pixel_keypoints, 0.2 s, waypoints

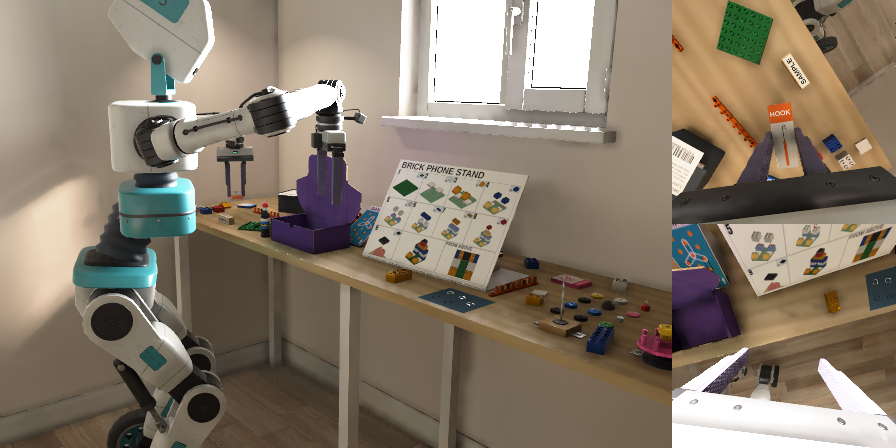R -17 -75 1655, -1 98 21, 28 21 -94, 128. L -363 -113 2340, 0 98 22, -98 4 -20, 39. Base. Camera 480, 1 -98 -21

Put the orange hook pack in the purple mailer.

R493386500 L410393463405445464418444466 B500500500
